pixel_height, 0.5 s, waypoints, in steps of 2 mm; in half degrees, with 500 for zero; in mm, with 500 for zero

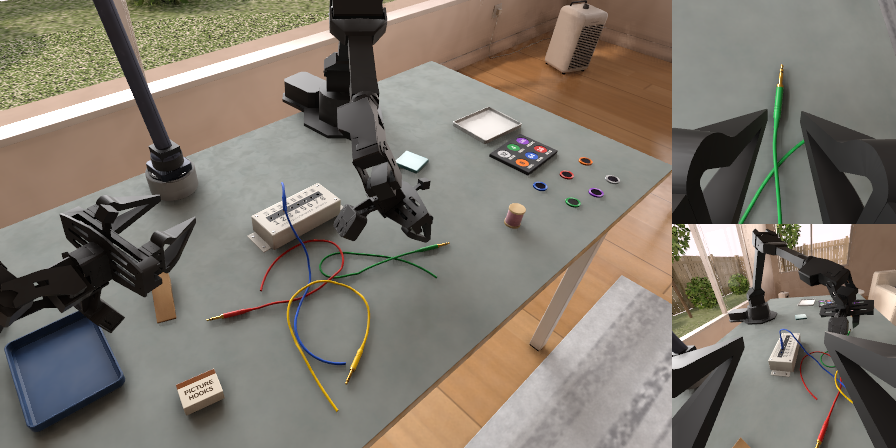R -210 417 472, 56 12 82, 82 6 -57, 66. L 163 587 621, 50 86 4, 36 -17 -92, 27. Camera 1395, 1 67 74, 100 -2 0

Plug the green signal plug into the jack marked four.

R170214489500500500500 L421243387501504500494
